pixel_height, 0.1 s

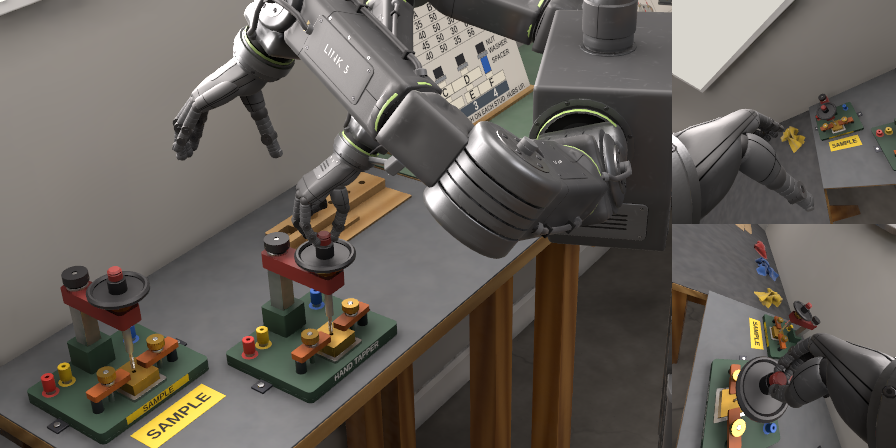R -71 797 1353, -2 100 1, -98 -2 -22, 13, tips 13 26 104, 20 51 105, 5 50 104, -9 36 47, -18 35 43. L -151 538 1117, 0 100 0, 97 0 -26, 81, tips 13 10 103, 18 -89 104, 3 -90 105, -11 -90 102, -24 -88 86. Base. Camera 1010, -3 50 87, 100 7 0

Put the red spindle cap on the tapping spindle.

R323235211500500500487t501513496i499493498m500494498r500499500l500500500 L231146472 B500500500
